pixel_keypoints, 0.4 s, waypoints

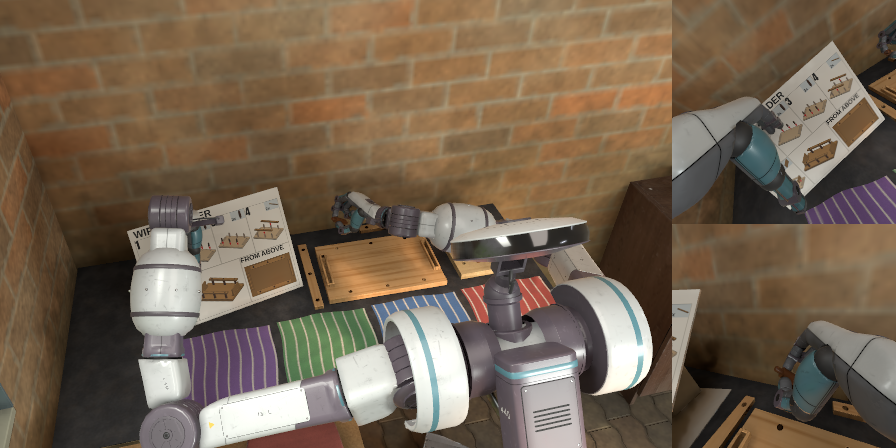R -2 -8 1828, -67 47 57, -23 -87 44, 4, tips 24 40 133, 27 74 135, 9 54 81. L -355 75 1513, 1 77 63, 22 62 -75, 119, tips 21 14 152, 30 -130 154, 6 -130 154. Base. Camera 1261, -1 -77 -63

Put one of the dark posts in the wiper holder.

R530476498498498498499491496t500502499i500497499m500500500 L351488500360571500358517500 B500500500
